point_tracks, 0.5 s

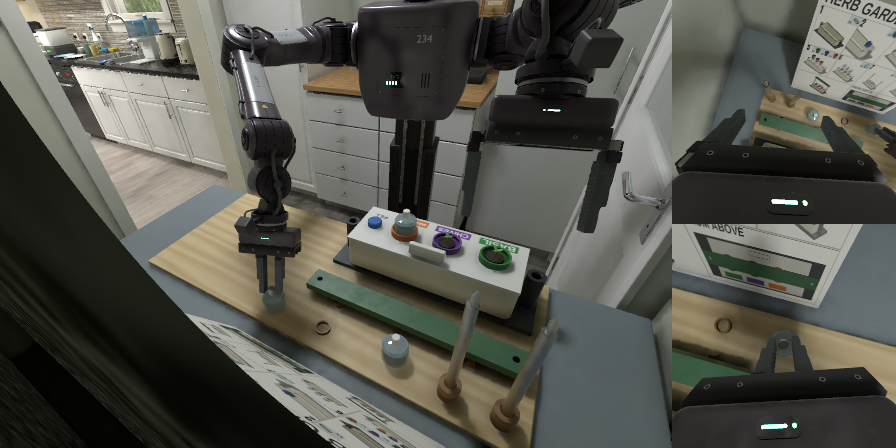R -129 125 653, -3 97 23, -98 -7 19, 22. L 211 -12 369, -10 98 20, -94 -15 30, 110. Base. Camera 549, -6 -80 -60
0: (269.1, 227.3, 0.626)
1: (280.1, 286.9, 0.649)
2: (260.4, 284.7, 0.657)
10: (546.9, 99.8, 0.345)
11: (462.0, 204.1, 0.388)
12: (591.3, 220.6, 0.349)
base: (0.000, 0.000, 0.000)

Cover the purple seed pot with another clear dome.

0: (268.4, 222.0, 0.618)
1: (277.1, 282.2, 0.643)
2: (262.2, 280.6, 0.649)
10: (546.8, 99.8, 0.345)
11: (461.9, 204.0, 0.389)
12: (591.1, 220.6, 0.349)
